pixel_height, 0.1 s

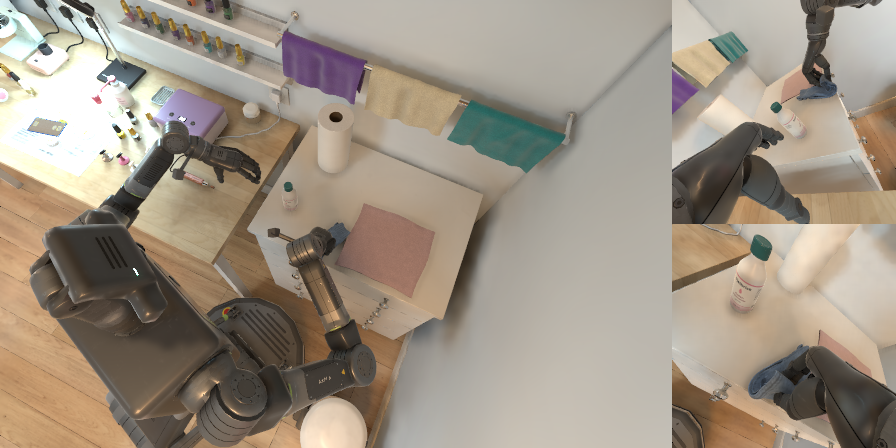R -17 1041 376, -6 99 -12, 44 14 89, 5, tips 15 38 124, 20 58 126, 4 57 126, -12 49 122, -27 51 109. L -256 966 577, 18 98 -1, -98 18 6, 96, tips 15 12 123, 21 -106 124, 4 -106 125, -13 -107 122, -28 -104 102. Base. Camera 1397, 4 91 41, 100 -5 0

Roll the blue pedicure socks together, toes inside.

R314248356484501508495t504530486i499480492m500490496r500500500l500500500 L238179431 B500500500
